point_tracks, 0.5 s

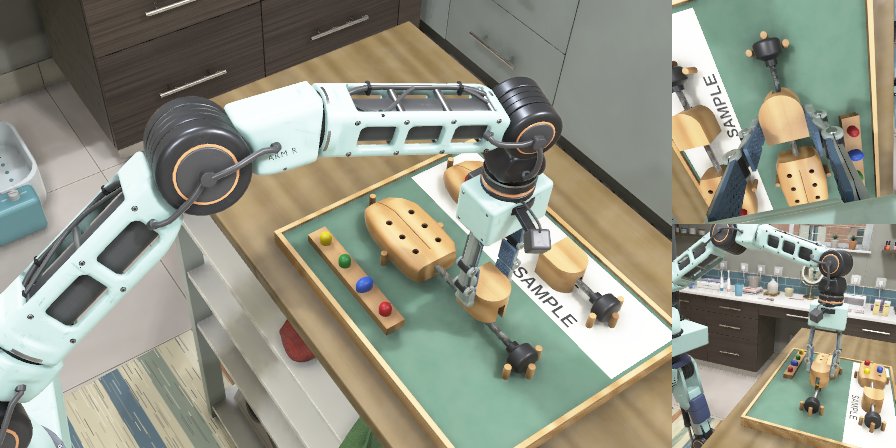R 196 73 1147, -1 67 74, -83 41 -38, 51. Base. Camera 1012, 1 -67 -74
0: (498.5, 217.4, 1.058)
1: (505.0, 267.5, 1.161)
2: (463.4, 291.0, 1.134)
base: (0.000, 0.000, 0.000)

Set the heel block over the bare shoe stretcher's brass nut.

0: (497.1, 219.0, 1.063)
1: (501.7, 270.6, 1.164)
2: (465.3, 290.7, 1.140)
